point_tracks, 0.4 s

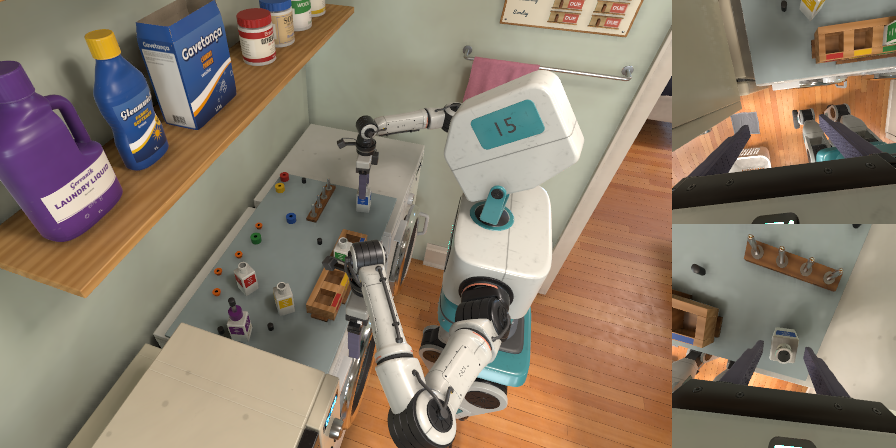R 103 -132 1552, 1 71 71, 19 -70 69, 75. L 64 246 998, 1 71 71, 33 -67 66, 128. Base. Camera 1121, -1 -71 -71
0: (364.1, 160.9, 1.467)
1: (361.1, 195.7, 1.519)
2: (364.8, 179.3, 1.584)
10: (363.7, 297.4, 0.913)
11: (370.5, 301.8, 1.047)
12: (352.7, 354.1, 0.949)
base: (0.000, 0.000, 0.000)

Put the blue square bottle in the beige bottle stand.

0: (364.2, 166.5, 1.484)
1: (361.1, 200.6, 1.536)
2: (364.8, 184.2, 1.601)
10: (363.8, 297.5, 0.913)
11: (370.5, 302.0, 1.048)
12: (352.8, 354.2, 0.949)
